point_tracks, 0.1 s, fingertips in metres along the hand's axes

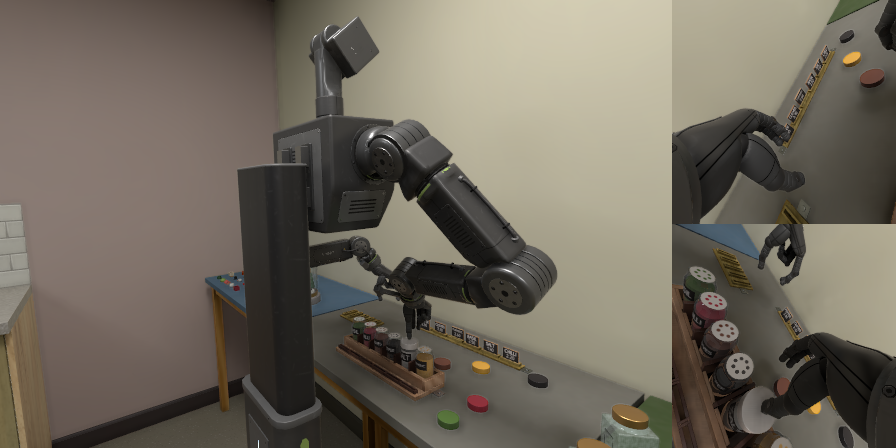R 209 288 996, 2 99 11, 44 -11 89, 54, tips 13 6 105, 20 73 105, 5 73 105, -9 33 56, -18 33 50. L 178 245 1222, 4 99 11, -100 4 -6, 45, tips 13 -10 105, 20 -68 105, 6 -68 106, -9 -34 55, -18 -33 50. Base. Camera 1341, -3 -99 -11
0: (411.7, 286.0, 0.983)
1: (408.2, 334.1, 0.963)
2: (415.1, 324.1, 1.029)
3 thumb: (0.013, 0.006, 0.105)
4 index: (0.020, 0.073, 0.105)
5 middle: (0.005, 0.073, 0.105)
6 ring: (-0.009, 0.033, 0.056)
7 little: (-0.018, 0.033, 0.050)
10: (387.6, 261.0, 1.208)
11: (378.7, 296.8, 1.220)
12: (397.9, 295.7, 1.224)
13 thumb: (0.013, -0.010, 0.105)
14 index: (0.020, -0.068, 0.105)
15 middle: (0.006, -0.068, 0.106)
16 ring: (-0.009, -0.034, 0.055)
17 little: (-0.018, -0.033, 0.050)
base: (0.000, 0.000, 0.000)

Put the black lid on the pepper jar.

0: (421.7, 283.2, 0.975)
1: (417.3, 332.5, 0.950)
2: (425.6, 321.0, 1.027)
3 thumb: (0.013, -0.001, 0.105)
4 index: (0.020, 0.080, 0.105)
5 middle: (0.005, 0.080, 0.105)
7 little: (-0.018, 0.033, 0.049)
10: (387.6, 261.2, 1.208)
11: (378.7, 297.0, 1.220)
12: (398.0, 295.9, 1.224)
14 index: (0.020, -0.067, 0.105)
16 ring: (-0.009, -0.034, 0.056)
17 little: (-0.018, -0.032, 0.050)
